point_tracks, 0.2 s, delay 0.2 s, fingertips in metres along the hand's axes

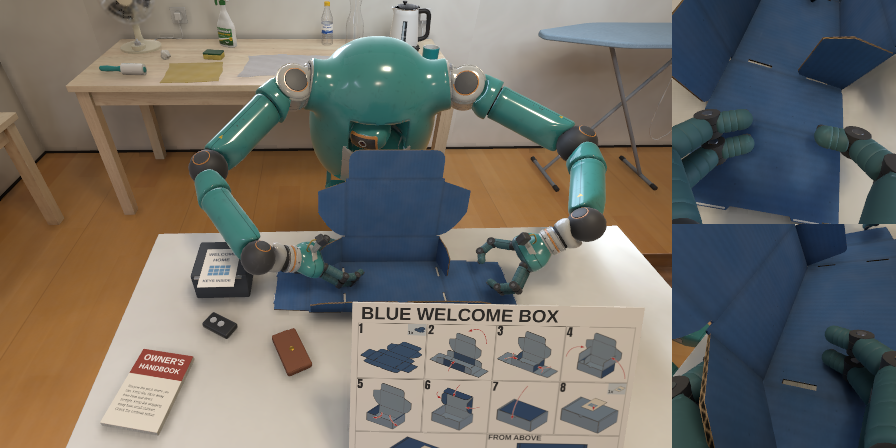R 33 87 990, 83 7 55, 33 74 -59, 69, tips 0 -43 144, 12 43 145, -12 42 145. L 341 115 957, -79 49 38, -16 -76 63, 48, tips 0 33 130, 12 -32 130, -12 -32 131. Base. Camera 734, 1 -77 -64
0: (305.0, 258.2, 0.924)
1: (342.4, 245.1, 1.017)
2: (355.2, 274.5, 0.964)
3 thumb: (0.000, -0.043, 0.144)
4 index: (0.012, 0.043, 0.145)
5 middle: (-0.012, 0.042, 0.145)
10: (532.5, 248.7, 0.911)
11: (476.7, 260.7, 0.978)
12: (488.1, 285.2, 0.935)
13 thumb: (0.000, 0.033, 0.130)
14 index: (0.012, -0.032, 0.130)
15 middle: (-0.012, -0.032, 0.131)
base: (0.000, 0.000, 0.000)

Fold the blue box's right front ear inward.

0: (306.4, 262.9, 0.931)
1: (341.8, 246.4, 1.028)
2: (356.6, 281.2, 0.971)
3 thumb: (0.000, -0.041, 0.144)
5 middle: (-0.012, 0.074, 0.142)
10: (542.2, 275.5, 0.853)
11: (482.2, 286.2, 0.921)
12: (494.4, 313.4, 0.878)
